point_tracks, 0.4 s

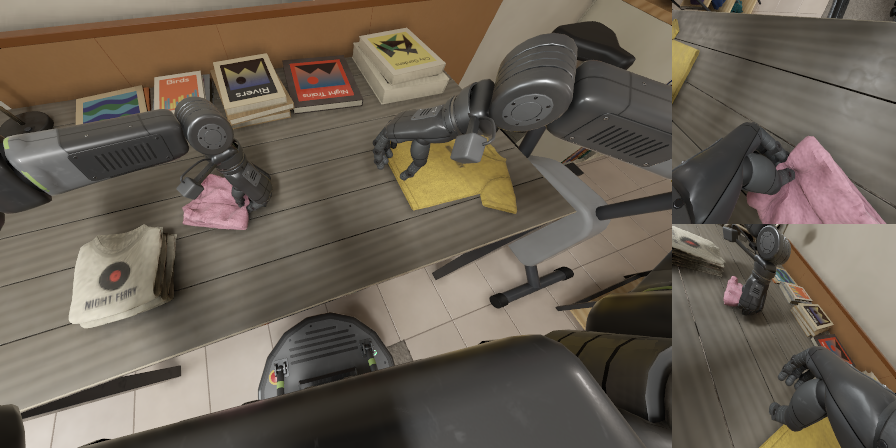R 113 -110 440, -4 45 89, -81 -54 23, 34, tips 15 23 125, 21 71 126, 4 71 125, -13 71 121, -27 74 110. L -221 -45 553, -49 32 81, -86 -35 -38, 0, tips 15 -37 125, 22 -52 126, 4 -51 126, -13 -47 122, -28 -49 109. Base. Head -12 52. Camera 1240, 4 -45 -89
0: (414.6, 112.6, 0.333)
1: (404.7, 173.7, 0.433)
2: (381.0, 160.6, 0.446)
3: (0.015, 0.023, 0.125)
4: (0.021, 0.071, 0.126)
5: (0.004, 0.071, 0.125)
6: (-0.013, 0.071, 0.121)
7: (-0.027, 0.074, 0.110)
10: (255.4, 181.7, 0.456)
11: (241.3, 203.1, 0.549)
12: (249.5, 206.1, 0.557)
13: (0.015, -0.037, 0.125)
14: (0.022, -0.052, 0.126)
15: (0.004, -0.051, 0.126)
16: (-0.013, -0.047, 0.122)
17: (-0.028, -0.049, 0.109)
base: (0.000, 0.000, 0.000)
head: (-0.208, 0.914)

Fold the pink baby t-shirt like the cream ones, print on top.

0: (414.7, 112.6, 0.333)
1: (404.8, 173.6, 0.434)
2: (381.1, 160.6, 0.446)
4: (0.021, 0.072, 0.126)
5: (0.004, 0.072, 0.125)
6: (-0.012, 0.071, 0.121)
10: (254.6, 180.2, 0.453)
11: (240.6, 202.0, 0.547)
12: (248.8, 205.1, 0.554)
13: (0.020, -0.075, 0.105)
14: (0.019, -0.030, 0.116)
15: (0.005, -0.041, 0.120)
